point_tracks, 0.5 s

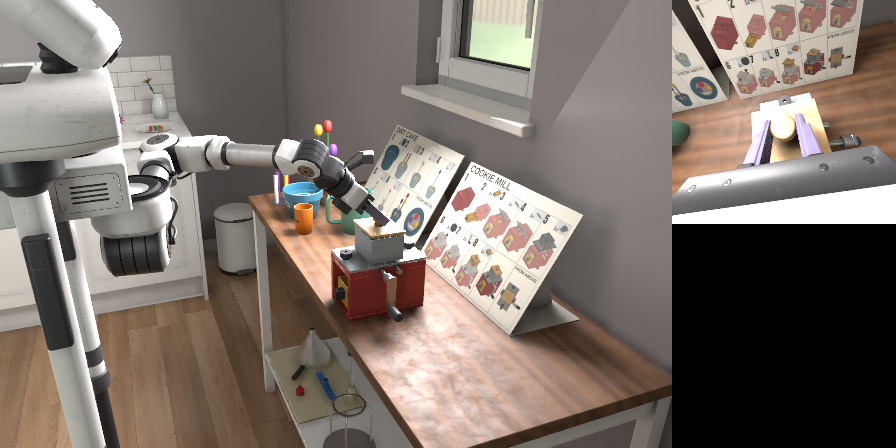R 100 -16 1316, 68 54 50, 35 36 -86, 31. Base. Camera 716, -1 -92 -39
0: (343.3, 185.9, 1.256)
1: (374.0, 212.0, 1.339)
2: (383.3, 219.8, 1.294)
base: (0.000, 0.000, 0.000)

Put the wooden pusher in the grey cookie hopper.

0: (343.2, 187.3, 1.258)
1: (371.8, 211.6, 1.350)
2: (385.7, 223.1, 1.285)
